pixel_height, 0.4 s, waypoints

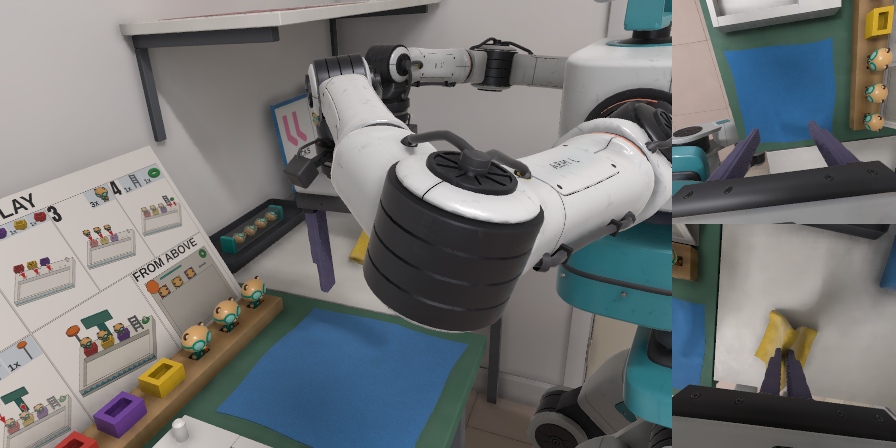R 75 360 869, -1 100 0, 42 0 91, 9. L 7 342 577, 4 100 7, -89 0 45, 90. Base. Camera 459, -3 40 92, 100 8 0

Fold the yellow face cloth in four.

R394186149500500499496 L361286117500500500500 B500500500
